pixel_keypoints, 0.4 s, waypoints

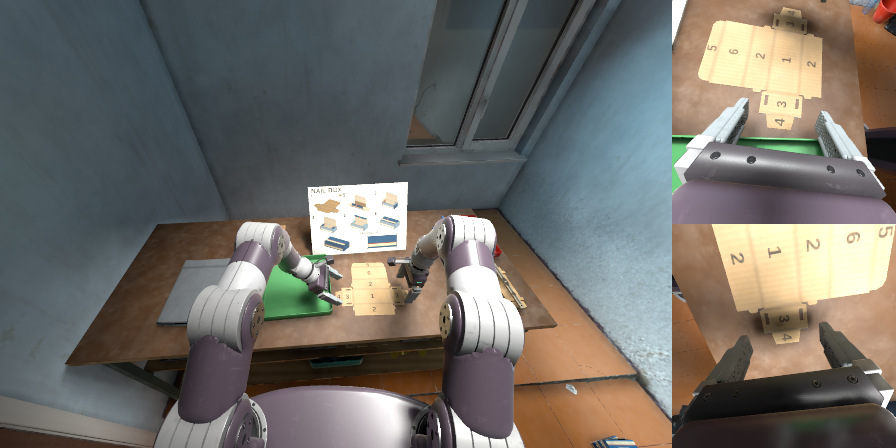R 252 233 889, -13 72 68, -7 -69 72, 94. L 7 238 884, 68 53 51, -1 70 -71, 94. Base. Camera 843, 0 -72 -69

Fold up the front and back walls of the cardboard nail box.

R579563504571613504564572504 L477577507502618507501576507 B500500500
